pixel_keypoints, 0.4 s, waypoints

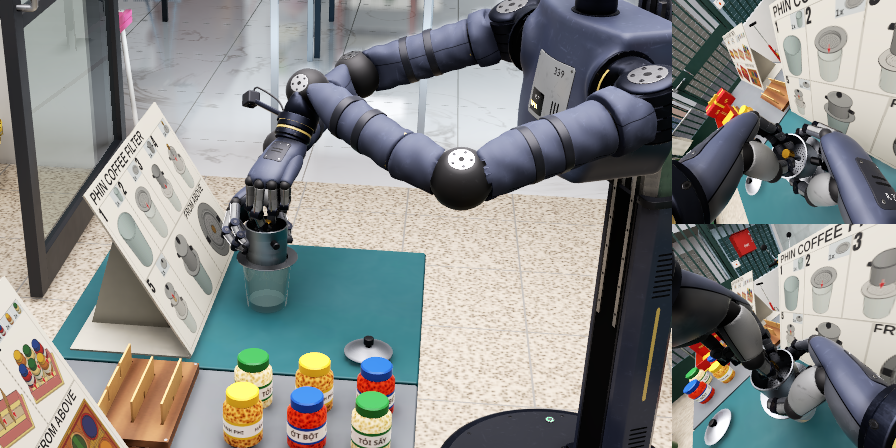R -116 26 1841, 36 78 -51, -91 16 -38, 60, tips 14 9 124, 23 84 125, 6 83 125, -10 43 56, -22 42 51. L -114 -5 1823, -2 91 41, 50 -35 79, 10, tips 15 -33 124, 24 -58 126, 6 -58 126, -10 -40 66, -21 -39 59. Base. Camera 929, 2 -90 -43

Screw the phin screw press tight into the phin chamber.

R406438500447516498410526501t503538492i500483498m500482496r500500500l501499501 L429390500435491496426496502t502487495i498506497m500508496r500500497l501500497 B500500500
